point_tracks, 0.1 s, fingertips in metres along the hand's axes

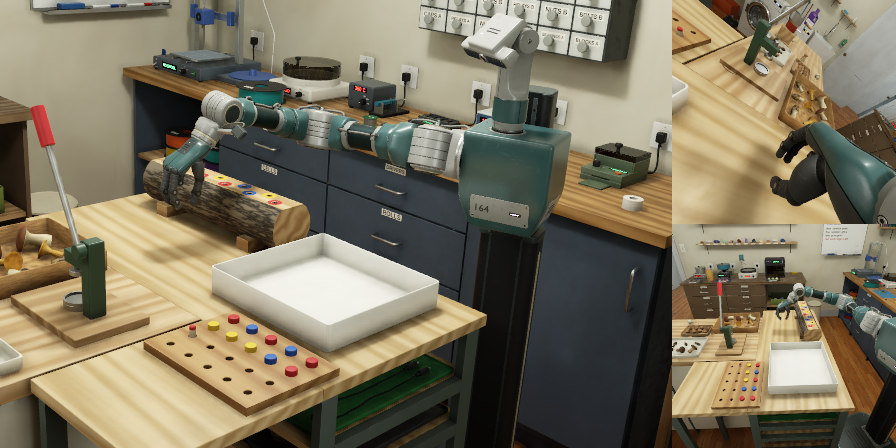R -338 -52 2051, -6 93 36, -78 18 -60, 26, tips 15 26 124, 24 67 125, 7 67 125, -10 40 66, -21 40 59. Base. Camera 800, 6 -94 -34
0: (183.5, 148.3, 2.008)
1: (192.6, 198.2, 2.065)
2: (174.4, 201.7, 2.037)
3 thumb: (0.015, 0.026, 0.124)
4 index: (0.024, 0.067, 0.125)
5 middle: (0.007, 0.067, 0.125)
6 ring: (-0.010, 0.040, 0.066)
7 little: (-0.021, 0.040, 0.059)
base: (0.000, 0.000, 0.000)

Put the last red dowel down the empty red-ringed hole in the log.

0: (184.6, 159.3, 1.956)
1: (193.9, 210.1, 2.014)
2: (175.4, 213.9, 1.985)
4 index: (0.024, 0.066, 0.125)
5 middle: (0.007, 0.068, 0.125)
